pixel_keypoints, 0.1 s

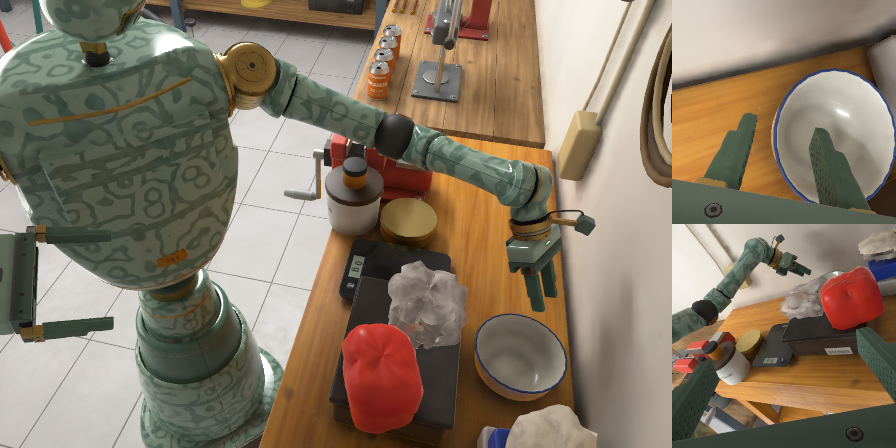R -292 67 650, 92 -3 40, 22 87 -45, 110. L 367 130 919, 27 93 27, -67 38 -64, 43. Camera 878, 1 -70 -72

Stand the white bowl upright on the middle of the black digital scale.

R155588500 L695520495699626494715602493
